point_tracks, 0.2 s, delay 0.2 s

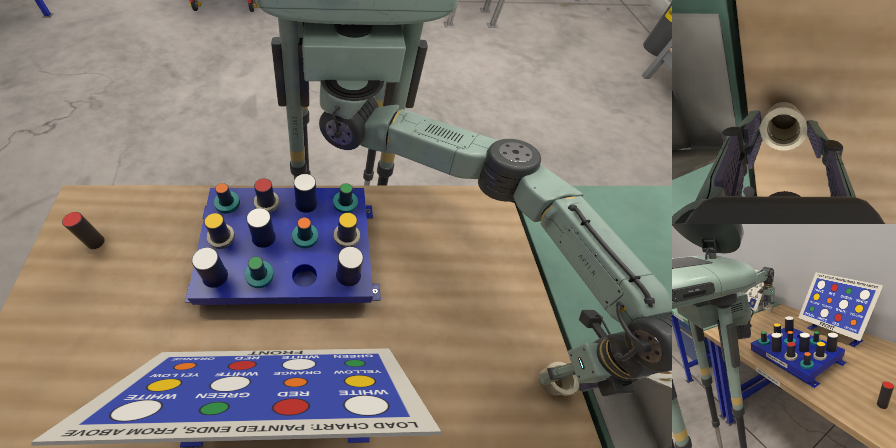R 433 290 686, -3 55 84, -100 0 -4, 57. Base. Camera 770, 3 -54 -84
0: (605.8, 361.7, 0.586)
1: (584.0, 375.9, 0.688)
2: (544.4, 376.7, 0.685)
base: (0.000, 0.000, 0.000)

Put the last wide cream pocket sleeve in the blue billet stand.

0: (612.8, 359.1, 0.570)
1: (587.1, 374.0, 0.672)
2: (551.3, 374.7, 0.669)
